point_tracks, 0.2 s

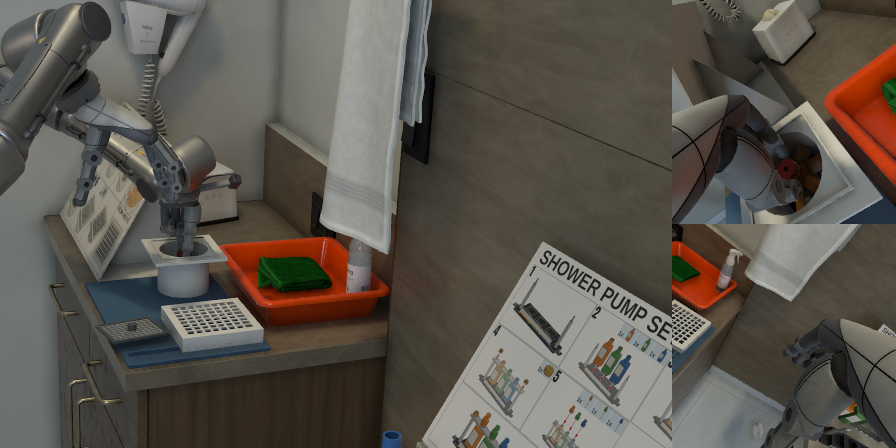R -290 -42 1497, -6 95 32, 93 -6 35, 104, tips 9 -10 133, 25 112 135, 7 113 135, -11 113 131. L -289 48 2085, -5 95 31, 34 31 -89, 16, tips 15 -28 134, 16 -74 135, 7 -47 78, -11 -44 70. Base. Camera 818, 6 -95 -32
0: (123.2, 106.4, 1.458)
1: (77.7, 194.5, 1.475)
2: (168.1, 189.8, 1.519)
3: (0.009, -0.010, 0.133)
4: (0.025, 0.112, 0.135)
5: (0.007, 0.113, 0.135)
6: (-0.011, 0.113, 0.131)
10: (183.8, 187.9, 2.048)
11: (185.6, 251.3, 2.069)
12: (181.5, 245.0, 2.102)
13: (0.015, -0.028, 0.134)
14: (0.016, -0.074, 0.135)
15: (0.007, -0.047, 0.078)
16: (-0.011, -0.044, 0.070)
base: (0.000, 0.000, 0.000)

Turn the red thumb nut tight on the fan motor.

0: (123.1, 106.5, 1.459)
1: (77.6, 194.7, 1.475)
2: (168.0, 189.9, 1.519)
10: (183.9, 188.2, 2.046)
11: (186.6, 250.7, 2.073)
12: (179.4, 245.7, 2.097)
13: (0.016, -0.032, 0.134)
14: (0.017, -0.070, 0.135)
15: (0.007, -0.047, 0.081)
16: (-0.011, -0.044, 0.072)
